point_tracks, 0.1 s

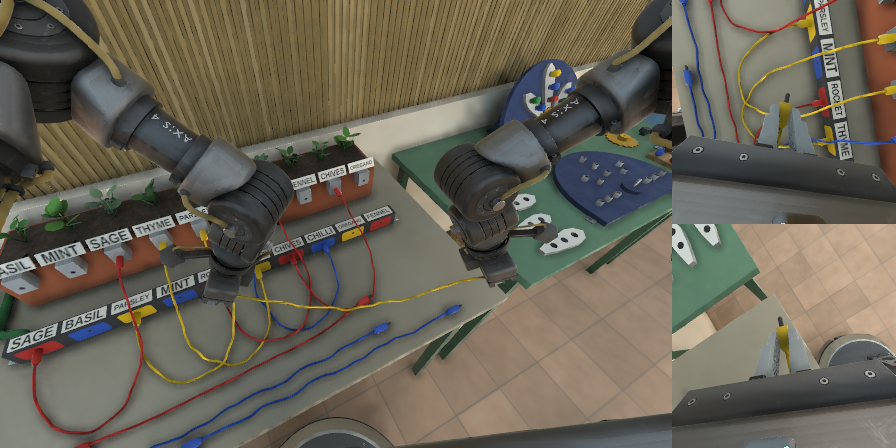R 318 102 563, 47 55 69, 9 74 -66, 13. L -233 135 534, -48 61 63, -6 -75 66, 14. Base. Camera 647, 0 -67 -75
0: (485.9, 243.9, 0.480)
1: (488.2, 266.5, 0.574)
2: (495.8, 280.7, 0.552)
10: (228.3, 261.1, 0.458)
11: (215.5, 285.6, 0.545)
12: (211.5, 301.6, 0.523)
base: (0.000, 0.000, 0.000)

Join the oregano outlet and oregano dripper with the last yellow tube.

0: (482.7, 238.6, 0.480)
1: (484.9, 261.8, 0.573)
2: (490.2, 270.2, 0.560)
10: (238.0, 258.4, 0.455)
11: (223.8, 284.1, 0.541)
12: (221.1, 293.7, 0.528)
